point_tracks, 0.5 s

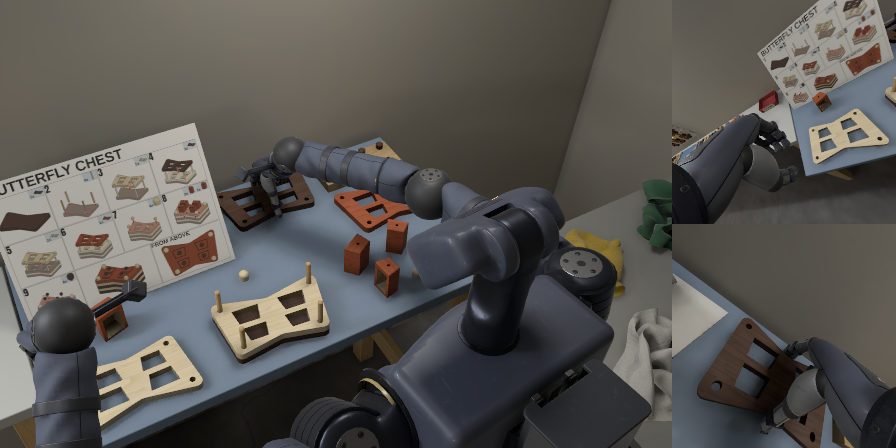R -158 -63 1662, -1 71 71, -48 -62 62, 96, tips 15 -13 123, 24 106 124, 6 106 125, -10 40 66, -22 39 59. L -383 200 1064, -1 71 70, 66 53 -53, 31, tips 15 -24 124, 21 -70 125, 4 -70 125, -12 -71 122, -27 -72 109. Base. Camera 1147, 1 -71 -71
0: (263.3, 155.3, 1.578)
1: (277.2, 211.2, 1.627)
2: (256.0, 180.9, 1.698)
3: (0.015, -0.013, 0.123)
4: (0.024, 0.106, 0.124)
5: (0.006, 0.106, 0.125)
6: (-0.010, 0.040, 0.066)
7: (-0.022, 0.039, 0.059)
10: (52.7, 307.7, 0.979)
11: (82.8, 370.1, 1.050)
12: (66.7, 348.1, 1.077)
13: (0.015, -0.024, 0.124)
14: (0.021, -0.070, 0.125)
15: (0.004, -0.070, 0.125)
16: (-0.012, -0.071, 0.122)
17: (-0.027, -0.072, 0.109)
base: (0.000, 0.000, 0.000)

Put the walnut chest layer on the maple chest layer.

0: (263.4, 156.5, 1.581)
1: (276.9, 211.9, 1.630)
2: (256.3, 182.4, 1.700)
3: (0.015, -0.008, 0.124)
4: (0.024, 0.097, 0.125)
5: (0.006, 0.101, 0.125)
6: (-0.010, 0.040, 0.065)
7: (-0.021, 0.039, 0.060)
10: (52.8, 307.7, 0.979)
11: (82.9, 370.1, 1.050)
12: (66.8, 348.1, 1.077)
base: (0.000, 0.000, -0.001)
